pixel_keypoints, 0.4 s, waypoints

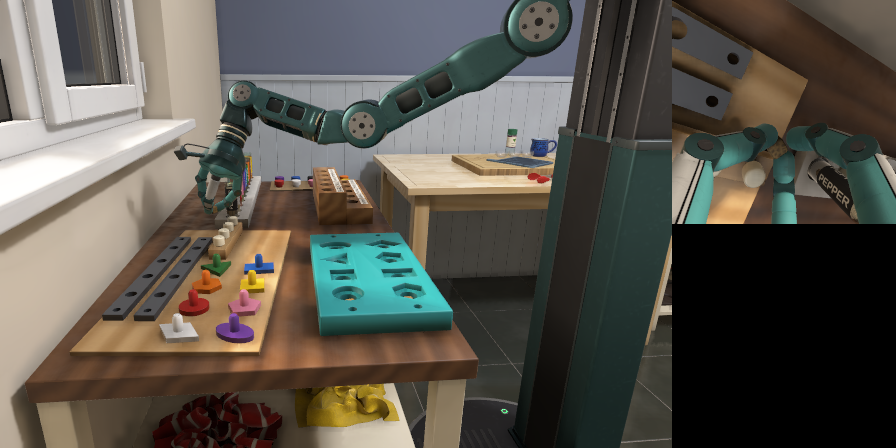R -279 -43 1026, -36 80 48, 6 -50 86, 12, tips 0 -15 152, 10 6 150, -14 8 152. Base. Camera 1154, 1 -95 -31

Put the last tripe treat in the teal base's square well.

R407408437394484452398477442t500507497i497498498m507495497 B500500500
